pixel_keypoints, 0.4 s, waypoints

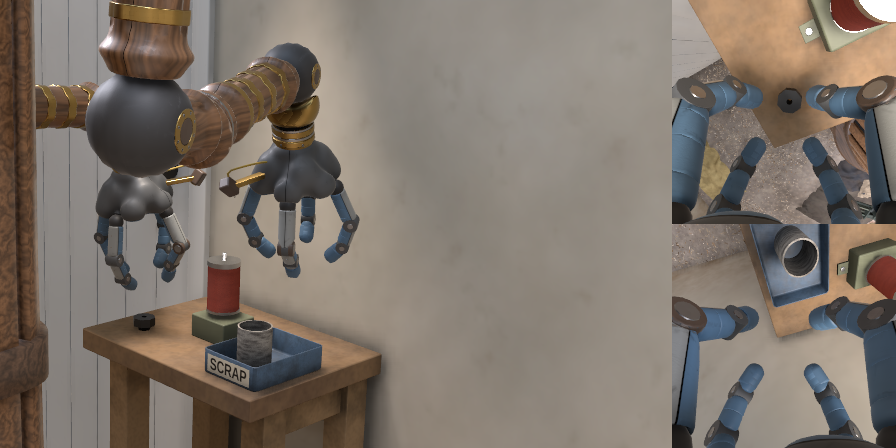R -54 37 1660, 3 85 52, 17 -52 84, 74, tips 0 -47 179, 46 0 178, 0 46 179, -46 0 179. L -320 75 1872, 6 92 39, 91 11 -40, 66, tips 0 43 179, 42 0 179, 0 -42 179, -43 0 179. Camera 1450, 5 -97 -24

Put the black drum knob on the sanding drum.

R459430500t500500500i500500500m500499500r500500500 L303507510331612506286600507t500500500i500500500m500500500r500500500
